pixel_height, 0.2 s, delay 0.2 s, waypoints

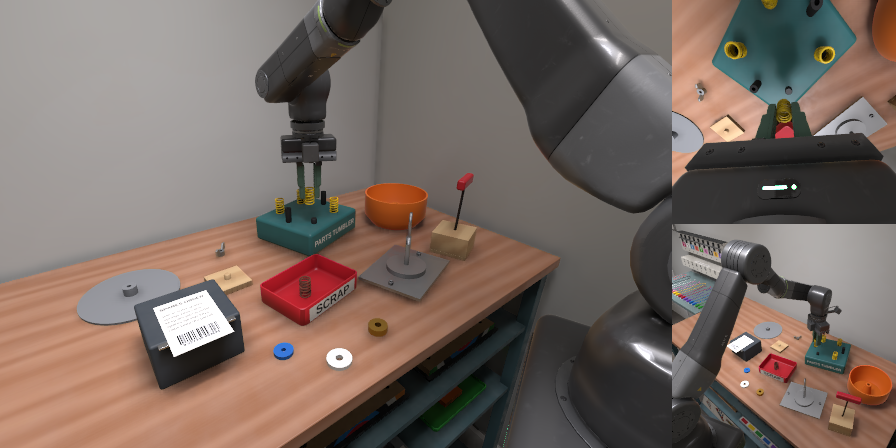R -57 265 741, 0 100 0, 98 0 19, 20. Base. Camera 402, 0 42 91, 100 0 0

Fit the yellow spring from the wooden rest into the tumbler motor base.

R312190138500500500480 B500500500
